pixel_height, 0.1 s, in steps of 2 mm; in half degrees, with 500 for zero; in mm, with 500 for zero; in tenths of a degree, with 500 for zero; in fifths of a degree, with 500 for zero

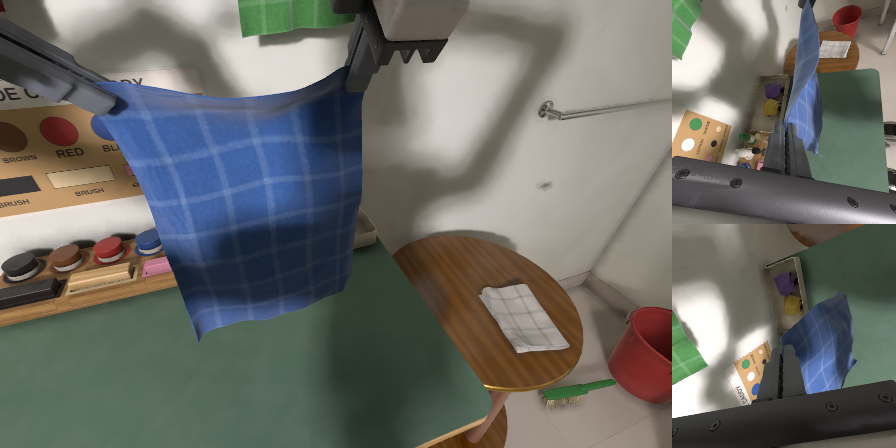R 20 72 333, -21 79 57, 25 61 -75, 2. L -189 70 263, 48 67 57, 27 51 -82, 2. Base. Head -10 37. Camera 1265, 0 60 80, 100 0 0

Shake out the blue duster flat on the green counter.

R356070598501500499501 L093095597499500498501 E500500
